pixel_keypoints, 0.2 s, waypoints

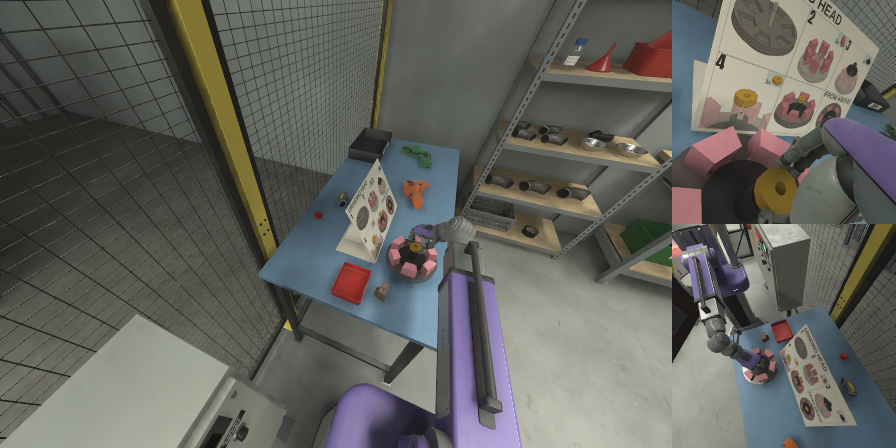R 320 88 897, -1 70 72, -41 -65 63, 36, tips 15 20 122, 24 71 123, 6 70 123, -8 28 64, -17 31 56. Base. Camera 837, 0 -70 -72

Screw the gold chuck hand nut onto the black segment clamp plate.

R588502494583539500576528490t502516496i499488498m500489496r500500499l500500501 B500500500
